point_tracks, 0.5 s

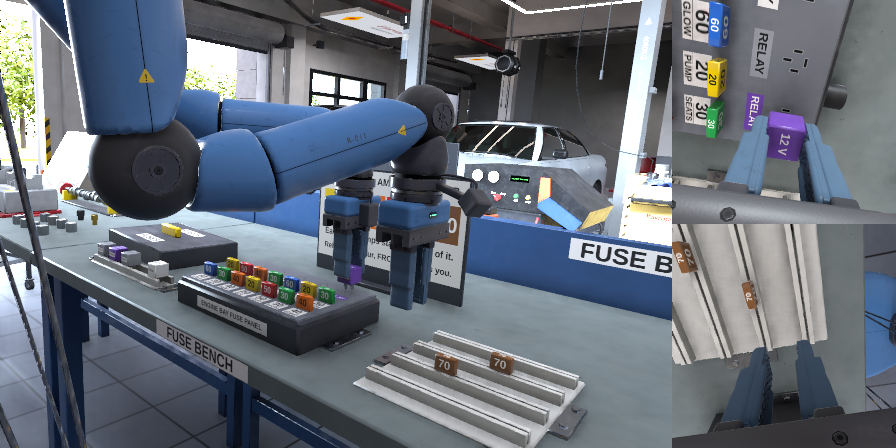R 93 91 640, -4 98 18, -65 10 -75, 24. L 23 74 847, -5 98 17, 65 -10 75, 29. Base. Camera 1176, 5 -98 -18
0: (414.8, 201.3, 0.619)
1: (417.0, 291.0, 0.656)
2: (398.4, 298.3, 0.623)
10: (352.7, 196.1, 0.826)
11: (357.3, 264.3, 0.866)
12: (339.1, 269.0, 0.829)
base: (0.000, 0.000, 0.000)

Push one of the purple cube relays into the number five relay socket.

0: (414.5, 201.2, 0.619)
1: (416.8, 290.8, 0.656)
2: (398.1, 298.1, 0.623)
10: (351.7, 204.0, 0.830)
11: (351.2, 273.1, 0.858)
12: (343.7, 275.1, 0.843)
